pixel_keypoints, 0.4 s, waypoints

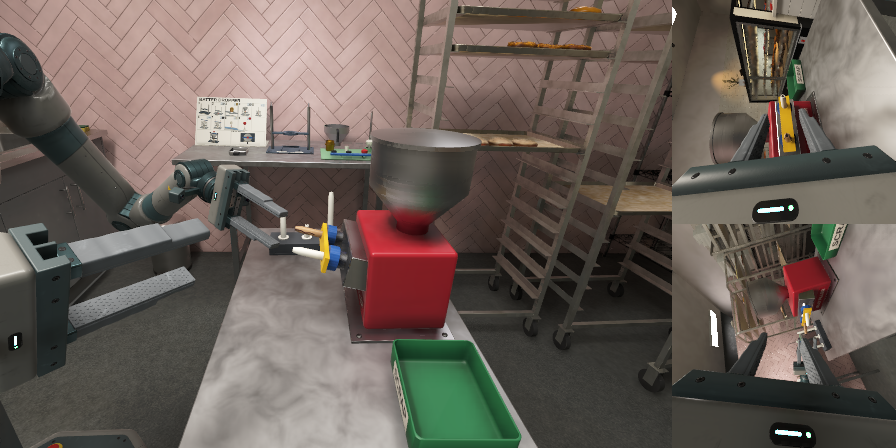R -161 35 383, 56 -23 80, -42 76 51, 62. L -117 7 684, 77 45 -45, -30 88 36, 56. Base. Camera 440, 4 -91 -40

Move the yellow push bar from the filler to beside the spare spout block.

R300612767416550639392560675 L398469498433533497441481495 B500500500
